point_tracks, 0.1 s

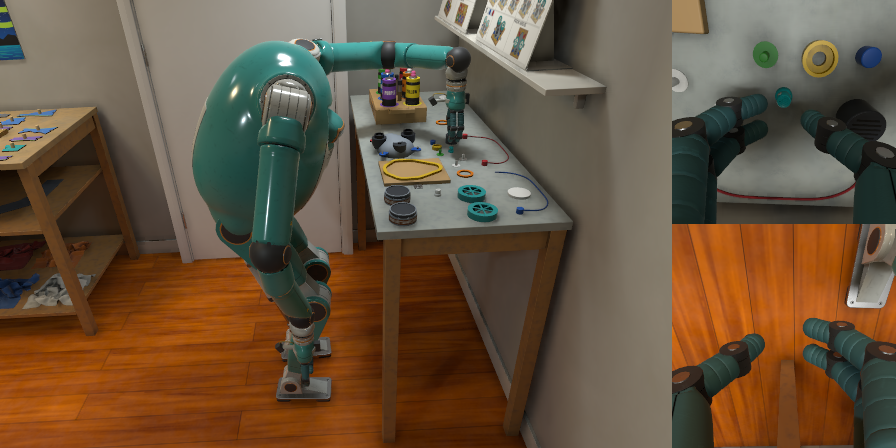R -87 454 1441, 3 86 50, -4 -50 86, 30, tips 0 -24 145, 12 23 147, -12 23 147. L 373 -284 1539, 5 86 51, -3 -51 86, 25, tips 0 22 145, 12 -21 147, -12 -20 147. Base. Camera 1435, -4 -86 -51
0: (303.3, 345.0, 1.381)
1: (305.9, 381.0, 1.420)
2: (306.0, 368.2, 1.462)
3: (0.000, -0.024, 0.145)
4: (0.012, 0.023, 0.147)
5: (-0.012, 0.023, 0.147)
10: (454.4, 97.0, 1.478)
11: (449.8, 131.8, 1.559)
12: (453.2, 136.8, 1.520)
13: (0.000, 0.022, 0.145)
14: (0.012, -0.021, 0.147)
15: (-0.012, -0.020, 0.147)
base: (0.000, 0.000, 0.000)

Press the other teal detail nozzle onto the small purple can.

0: (303.3, 345.0, 1.381)
1: (305.9, 380.9, 1.420)
2: (306.0, 368.2, 1.462)
3: (0.000, -0.024, 0.146)
10: (453.9, 101.6, 1.486)
11: (449.3, 136.0, 1.567)
12: (452.7, 141.0, 1.528)
13: (0.000, 0.022, 0.146)
